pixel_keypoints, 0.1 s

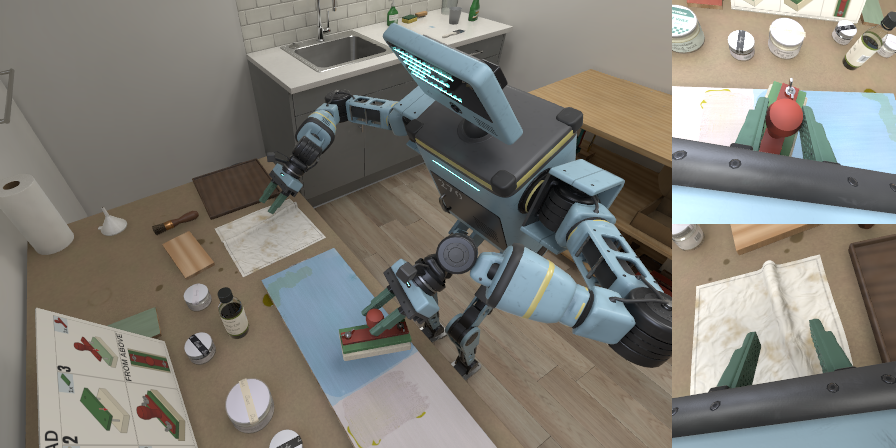R -215 -62 1215, -60 78 17, -54 -56 63, 54. L 72 188 749, -70 65 29, -31 -64 70, 34. Base. Camera 845, -4 -73 -68

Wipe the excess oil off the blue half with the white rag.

R454424500 L606613450553660443557673474 B500500500
